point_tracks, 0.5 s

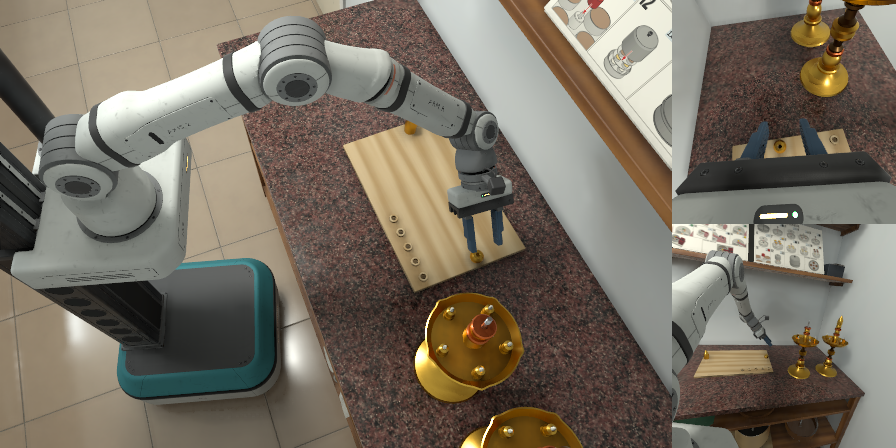R 292 35 1011, 20 91 37, -96 26 -12, 44. Base. Camera 1060, -2 -45 -89
0: (477.8, 183.6, 0.966)
1: (498.8, 236.5, 1.015)
2: (468.8, 245.2, 1.007)
base: (0.000, 0.000, 0.000)

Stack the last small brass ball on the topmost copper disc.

0: (475.4, 192.4, 1.028)
1: (495.5, 241.7, 1.077)
2: (467.2, 250.0, 1.070)
